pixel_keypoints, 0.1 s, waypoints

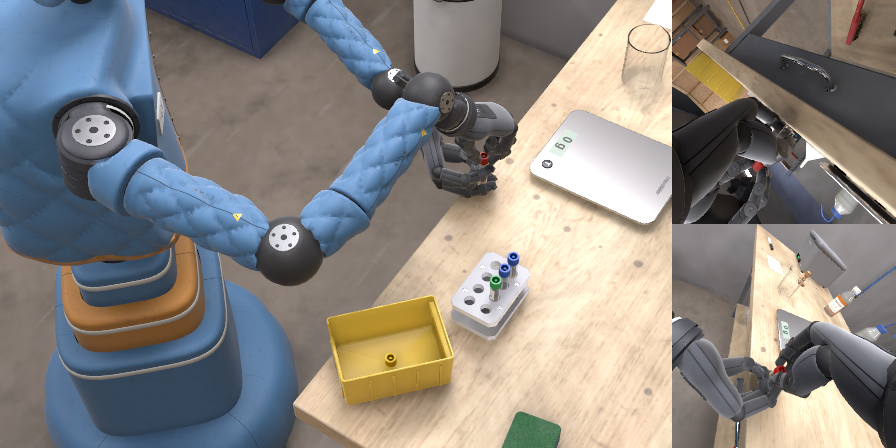R 231 -109 1758, 8 62 78, 90 -38 22, 6, tips 17 35 123, 25 60 125, 6 56 124, -14 43 56. L 248 -78 1802, 94 23 -23, 30 -92 27, 0, tips 27 -50 119, 25 -60 123, 6 -32 82, -13 -48 117. Camera 1409, -7 -62 -78

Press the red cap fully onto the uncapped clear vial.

R647315501638395504651394499t504523490i499485494m500491496r500500500 L581401500655416501650436500t499486492i499512496m500495511r501509493
